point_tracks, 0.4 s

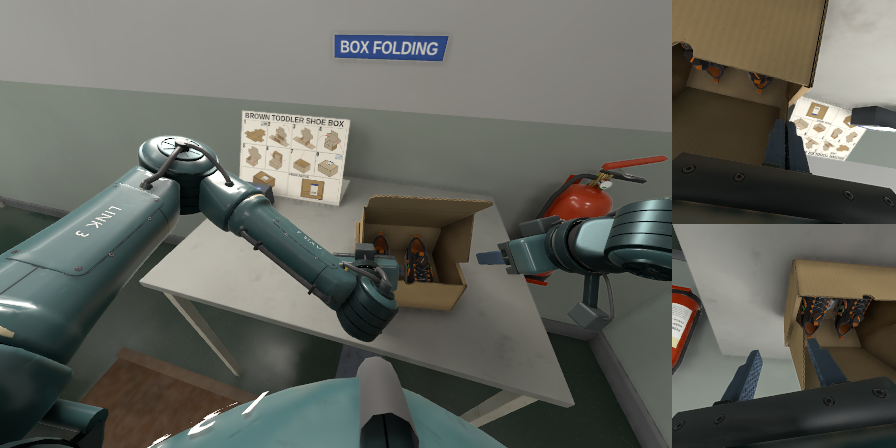R 300 55 424, -3 20 98, -98 20 -7, 57. L 55 60 497, 8 -22 97, -100 -5 7, 2. Base. Head 9 41. Camera 526, 0 -75 -66
0: (566.0, 247.2, 0.307)
1: (519.9, 249.1, 0.427)
2: (480.3, 258.1, 0.422)
10: (362.9, 276.1, 0.381)
11: (355.6, 251.2, 0.498)
12: (365.8, 251.7, 0.497)
base: (0.000, 0.000, 0.000)
head: (0.151, 0.720)

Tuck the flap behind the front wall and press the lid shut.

0: (597.2, 197.0, 0.299)
1: (526.2, 213.2, 0.424)
2: (506.2, 241.1, 0.398)
10: (362.8, 276.2, 0.381)
11: (356.0, 251.1, 0.498)
12: (365.4, 251.6, 0.497)
